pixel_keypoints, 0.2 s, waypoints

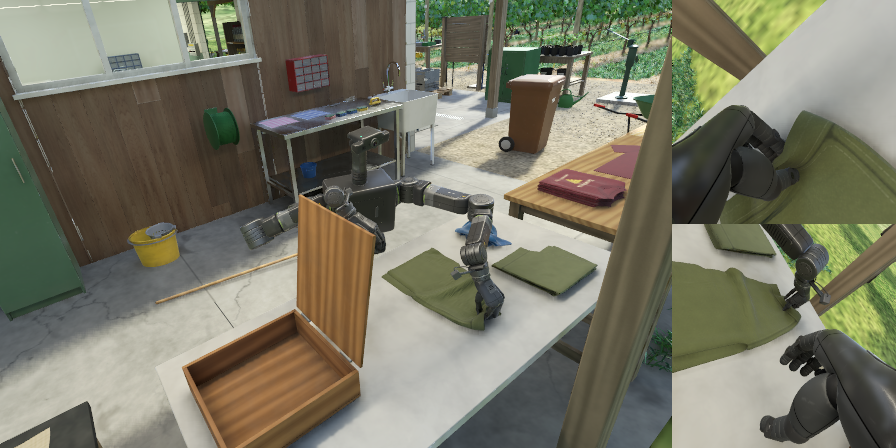R 114 79 1427, 9 88 46, 94 8 -33, 65, tips 15 7 124, 21 87 125, 4 87 125, -13 87 122, -28 89 109. L 506 315 1372, 0 81 59, -56 -49 67, 2, tips 15 -34 125, 21 -52 126, 4 -50 126, -13 -48 122, -27 -49 110. Base. Camera 982, -9 -88 -47

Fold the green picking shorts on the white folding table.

R529487500520530499541533501t500500500i500499500m500500500r500500500l500500500 L653598501643634498647637503t504468486i498517493m501509495r500500500 B500500500
